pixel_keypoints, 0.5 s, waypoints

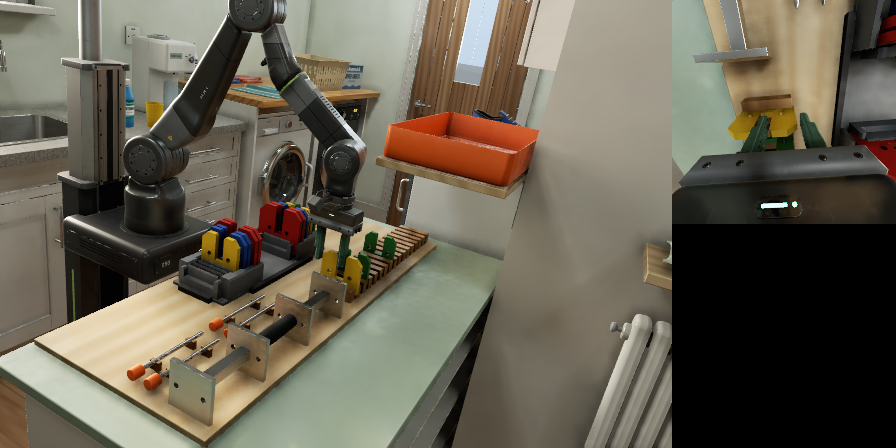R -13 73 1181, -14 93 35, -87 -29 41, 45. Base. Camera 573, 14 -93 -35

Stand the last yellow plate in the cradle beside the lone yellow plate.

R501474501502554504484544498 B500500500
